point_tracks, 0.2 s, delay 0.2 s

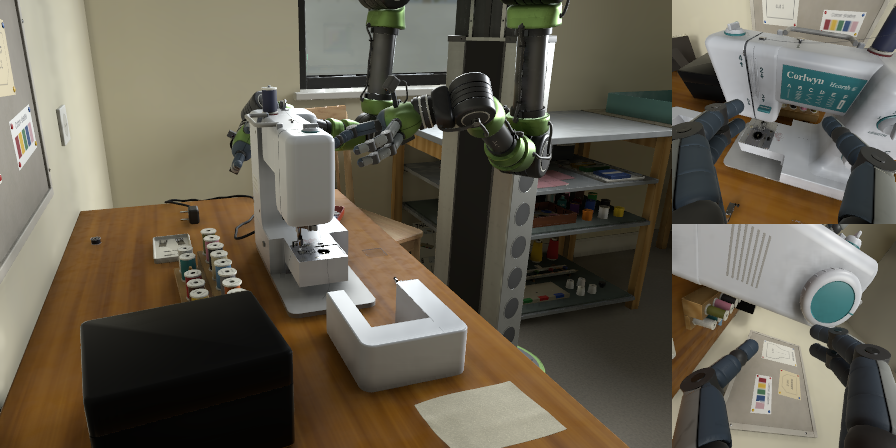R -187 -158 1151, 14 25 -96, 46 -87 -16, 56, tips 0 -37 145, 12 36 146, -12 36 146. L 21 -130 958, -82 48 -32, -49 -29 82, 86, tips 0 52 146, 12 -51 146, -12 -51 146. Base. Camera 433, 0 -94 -34
0: (245.7, 140.7, 1.266)
1: (237.0, 163.3, 1.157)
2: (252.9, 130.4, 1.145)
3: (0.000, -0.037, 0.145)
4: (0.012, 0.036, 0.146)
5: (-0.012, 0.036, 0.146)
10: (401.4, 118.9, 0.996)
11: (332.4, 142.6, 1.002)
12: (363.3, 153.5, 0.914)
13: (0.000, 0.052, 0.146)
14: (0.012, -0.051, 0.146)
15: (-0.012, -0.051, 0.146)
base: (0.000, 0.000, 0.000)

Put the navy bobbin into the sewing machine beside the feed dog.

0: (212.4, 154.2, 1.242)
1: (181.3, 171.7, 1.137)
2: (179.0, 144.9, 1.127)
3: (0.000, -0.026, 0.145)
4: (0.012, 0.027, 0.146)
5: (-0.012, 0.026, 0.146)
10: (401.4, 119.0, 0.996)
11: (332.5, 142.5, 1.002)
12: (363.3, 153.5, 0.915)
13: (0.000, 0.052, 0.145)
